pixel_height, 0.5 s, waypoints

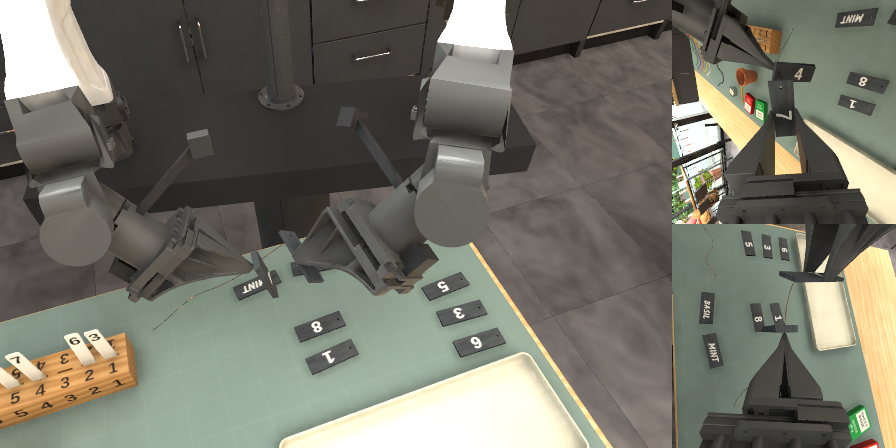R -109 490 361, 71 70 -12, 11 -28 -95, 0. L -31 455 350, -68 70 -22, 55 68 48, 24. Camera 666, 0 76 65, 100 0 0

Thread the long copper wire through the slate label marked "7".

R244260179501499498500 L308253211500500500490
